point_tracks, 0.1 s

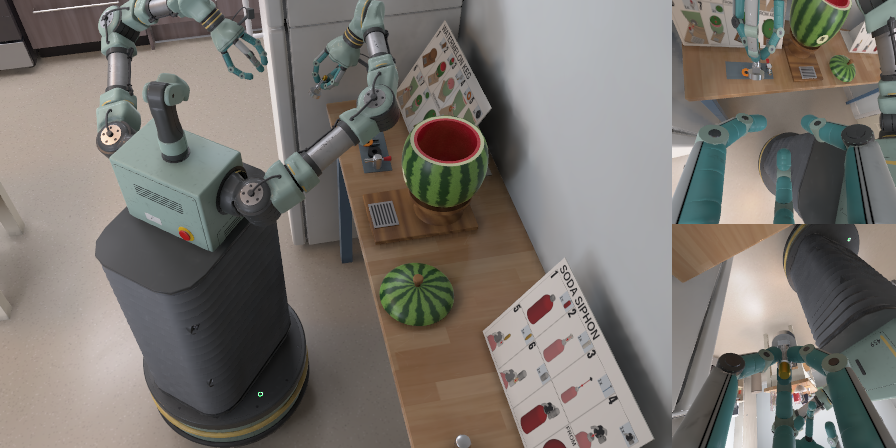R -36 -398 1941, -52 59 62, -57 31 -76, 9, tips 0 -12 146, 11 6 146, -12 7 146. L -213 -422 1879, 66 67 35, 30 19 -94, 46, tips 0 31 147, 27 -15 147, -27 -16 147. Base. Camera 2286, -3 -65 -76
0: (344.8, 48.4, 1.866)
1: (325.3, 79.7, 1.952)
2: (319.2, 81.3, 1.930)
3: (0.000, -0.012, 0.146)
4: (0.011, 0.006, 0.146)
5: (-0.012, 0.007, 0.146)
10: (224.5, 32.5, 1.837)
11: (258.4, 66.3, 1.848)
12: (253.7, 66.8, 1.909)
13: (0.000, 0.031, 0.147)
14: (0.027, -0.015, 0.147)
15: (-0.027, -0.016, 0.147)
base: (0.000, 0.000, 0.000)

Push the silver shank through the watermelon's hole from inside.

0: (333.0, 48.6, 1.836)
1: (305.2, 76.9, 1.908)
2: (299.4, 76.5, 1.884)
3: (0.000, 0.008, 0.134)
4: (-0.012, -0.007, 0.129)
5: (0.013, -0.008, 0.128)
10: (229.4, 35.1, 1.835)
11: (264.1, 67.7, 1.840)
12: (260.6, 68.4, 1.903)
base: (0.000, 0.000, 0.001)
